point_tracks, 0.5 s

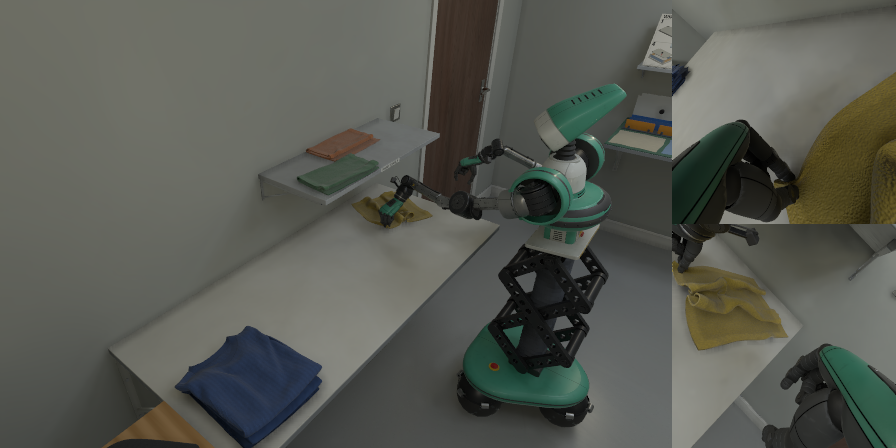R 597 -207 2240, -9 81 58, -90 -31 30, 28, tips 15 17 125, 15 76 125, 6 44 74, -10 40 66, -21 39 60. L 229 4 2166, 2 85 53, 89 -26 38, 0, tips 15 -35 124, 17 -50 125, 6 -44 67, -10 -40 59, -21 -39 54. Base. Camera 1170, -2 -85 -53
0: (468.5, 156.3, 2.170)
1: (467.0, 180.5, 2.232)
2: (457.0, 177.6, 2.247)
3: (0.015, 0.017, 0.125)
4: (0.015, 0.076, 0.125)
5: (0.006, 0.044, 0.074)
6: (-0.010, 0.040, 0.066)
7: (-0.021, 0.039, 0.060)
10: (386.2, 200.9, 2.102)
11: (387.1, 223.4, 2.170)
12: (383.4, 224.5, 2.162)
13: (0.015, -0.035, 0.124)
14: (0.017, -0.050, 0.125)
15: (0.006, -0.044, 0.067)
16: (-0.010, -0.040, 0.059)
17: (-0.021, -0.039, 0.054)
base: (0.000, 0.000, 0.000)

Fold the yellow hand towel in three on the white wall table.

0: (468.3, 156.4, 2.171)
1: (466.8, 180.5, 2.233)
2: (456.9, 177.7, 2.247)
7: (-0.022, 0.039, 0.059)
10: (387.3, 201.2, 2.094)
11: (388.1, 223.8, 2.161)
12: (384.2, 224.9, 2.154)
13: (0.018, -0.062, 0.113)
14: (0.022, -0.024, 0.111)
15: (0.007, -0.045, 0.063)
16: (-0.011, -0.042, 0.056)
17: (-0.021, -0.041, 0.052)
